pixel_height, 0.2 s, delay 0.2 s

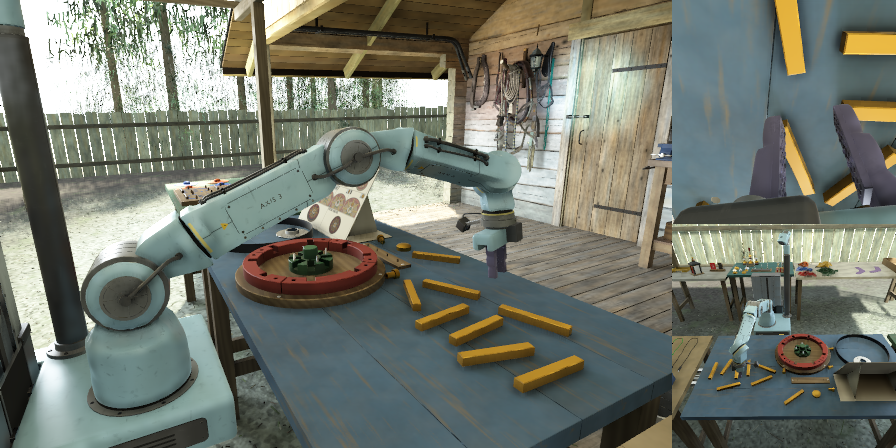R 340 315 807, 10 99 -9, -70 0 -72, 33. Base. Camera 413, -1 25 97, 100 3 0

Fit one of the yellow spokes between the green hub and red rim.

R508277076500504499500 B500500500
